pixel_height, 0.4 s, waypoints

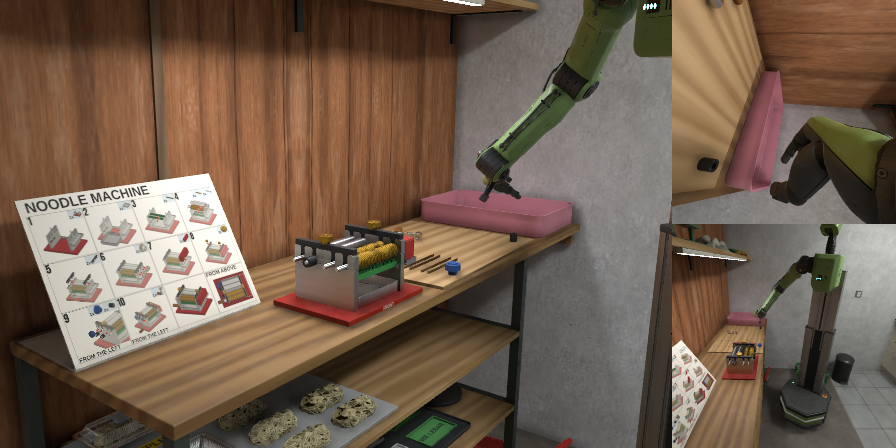R 493 319 1823, 75 53 40, -39 -13 91, 18, tips 15 24 124, 15 70 125, 7 44 74, -10 40 66. Base. Camera 469, 0 22 98, 100 0 0

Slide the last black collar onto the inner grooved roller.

R512228044477504518500t500500500i500500500m500500500r500500500 B500500500
